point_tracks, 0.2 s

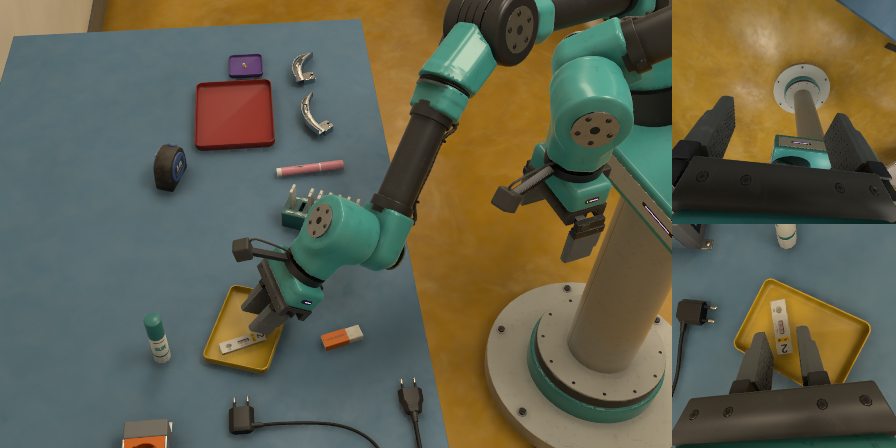R -113 136 1194, -63 68 38, -37 -69 62, 28. L 280 -3 1032, -1 67 74, -35 -70 63, 94. Camera 1030, 1 -67 -74
0: (308.4, 261.0, 1.148)
1: (263.5, 327.1, 1.179)
2: (253.4, 302.5, 1.209)
10: (575.4, 151.5, 0.942)
11: (531.5, 190.7, 1.067)
12: (578.1, 252.6, 0.996)

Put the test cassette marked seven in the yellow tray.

0: (321.9, 233.1, 1.137)
1: (273.0, 297.2, 1.171)
2: (265.4, 272.5, 1.201)
10: (575.4, 151.5, 0.942)
11: (531.4, 190.7, 1.067)
12: (578.1, 252.7, 0.996)
